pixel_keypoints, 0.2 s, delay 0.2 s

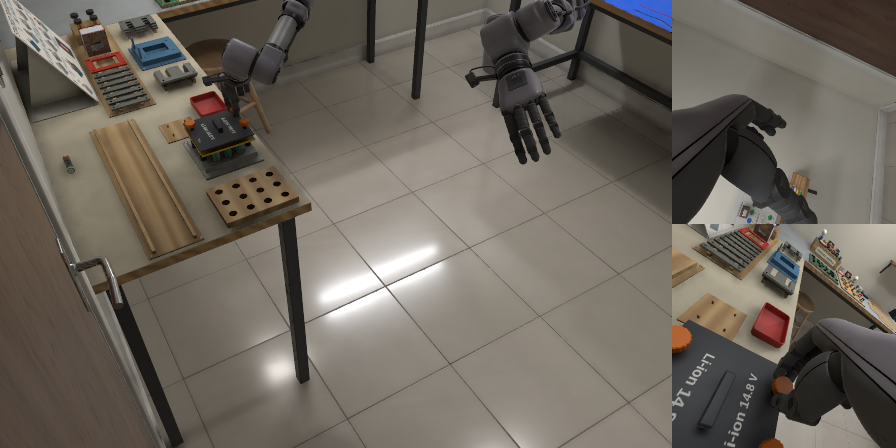R -271 -303 1610, 1 73 68, -35 -64 69, 16, tips 11 30 124, 22 60 125, 5 63 126, -12 42 56, -28 39 51. L 346 -135 1092, 41 90 17, 33 -32 89, 96, tips 15 12 123, 26 -105 124, 5 -106 125, -16 -106 122, -40 -102 103. Base. Camera 1778, -2 -73 -69

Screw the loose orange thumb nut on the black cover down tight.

R393266500399331503398324497t510526490i499488495m500485493r500501499l500501499 L668292500694376500691396500 B500500500
